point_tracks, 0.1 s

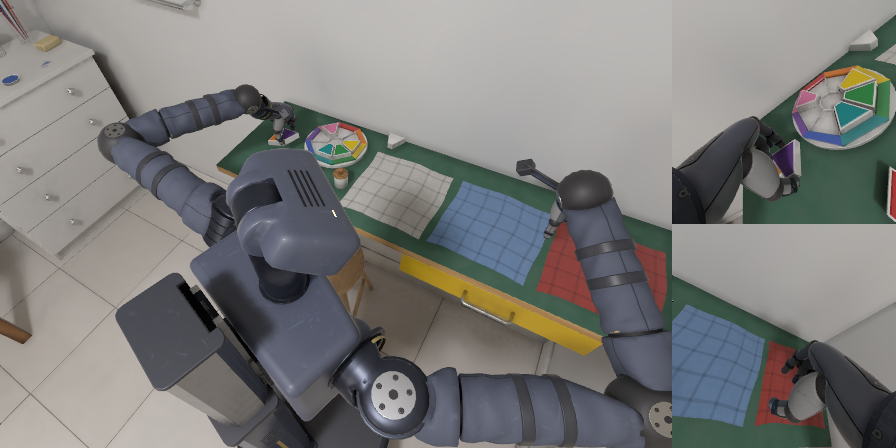R 463 3 780, 5 60 80, 74 -56 38, 25, tips 15 19 125, 15 75 126, 7 44 74, -10 40 66, -21 39 60. L -152 -278 1153, 6 57 82, -49 73 -48, 28, tips 15 -16 124, 15 -74 125, 6 -45 63, -10 -42 56, -22 -41 51. Base. Camera 1643, -5 -60 -80
0: (582.6, 185.5, 0.685)
1: (549.3, 230.6, 0.771)
2: (560.4, 218.6, 0.789)
3: (0.015, 0.019, 0.125)
4: (0.015, 0.075, 0.126)
5: (0.007, 0.044, 0.074)
6: (-0.010, 0.040, 0.066)
7: (-0.021, 0.039, 0.060)
10: (279.0, 101.2, 1.055)
11: (281.8, 138.5, 1.141)
12: (290.4, 128.9, 1.164)
13: (0.015, -0.016, 0.124)
14: (0.015, -0.074, 0.125)
15: (0.006, -0.045, 0.063)
16: (-0.010, -0.042, 0.056)
17: (-0.022, -0.041, 0.051)
base: (0.000, 0.000, 0.000)

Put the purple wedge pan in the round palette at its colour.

0: (582.7, 185.5, 0.684)
1: (549.3, 230.6, 0.771)
2: (560.5, 218.6, 0.789)
5: (0.007, 0.044, 0.073)
10: (284.0, 99.7, 1.056)
11: (288.4, 135.7, 1.146)
12: (292.6, 128.7, 1.163)
13: (0.015, -0.029, 0.122)
14: (0.016, -0.061, 0.123)
16: (-0.010, -0.042, 0.057)
17: (-0.021, -0.041, 0.052)
